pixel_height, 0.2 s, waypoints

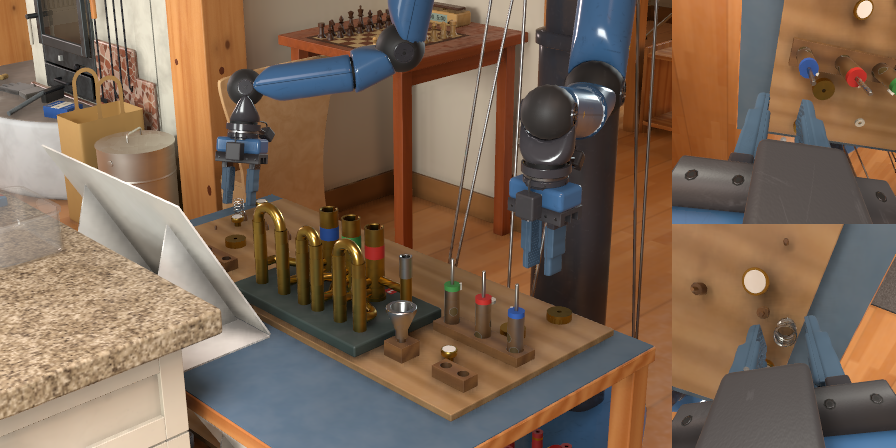R -219 781 2112, -10 96 -28, -94 0 33, 40. L 277 655 1474, 0 100 0, -66 0 75, 28. Base. Camera 829, -1 37 93, 100 3 0

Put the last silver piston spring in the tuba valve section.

R238198047500500500478 L541260174 B500500500
